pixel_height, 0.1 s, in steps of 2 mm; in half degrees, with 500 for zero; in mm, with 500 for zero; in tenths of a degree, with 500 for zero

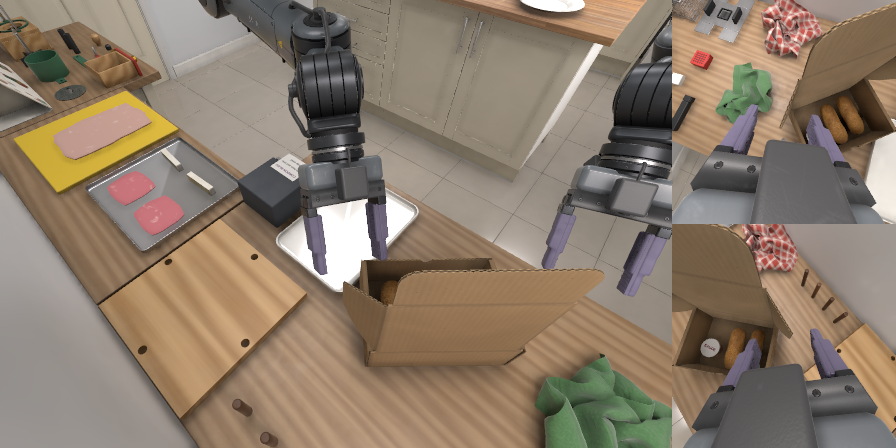R 15 357 223, 12 75 -65, -93 -14 -34, 72. L 310 356 198, -23 76 -61, -86 14 48, 72. Base. Camera 1446, -1 79 61, 100 1 0

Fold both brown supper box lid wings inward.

R355277535501497498500 L572278535504487502500 B500500500
